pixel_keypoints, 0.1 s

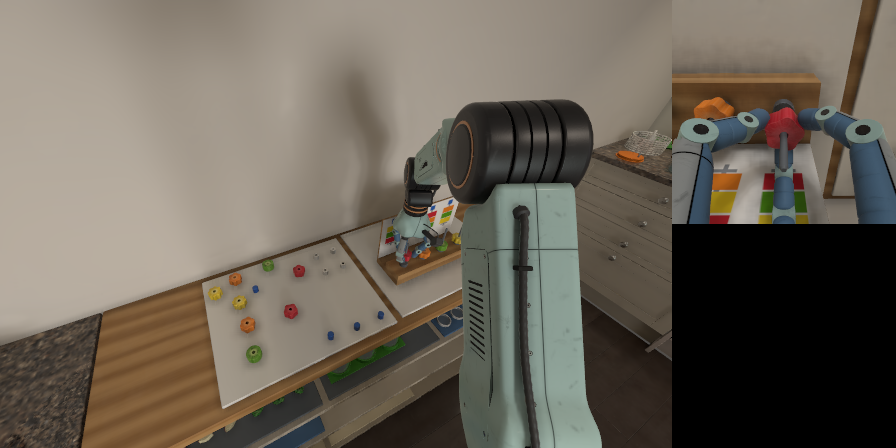R 196 82 790, 0 78 63, -100 -4 5, 29, tips 0 -23 146, 19 11 146, -19 11 146. Base. Head -27 39. Camera 662, 0 -77 -63

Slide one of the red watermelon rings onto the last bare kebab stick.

R574501517573549516561548515t500505498i494496497m506497497 B500500500
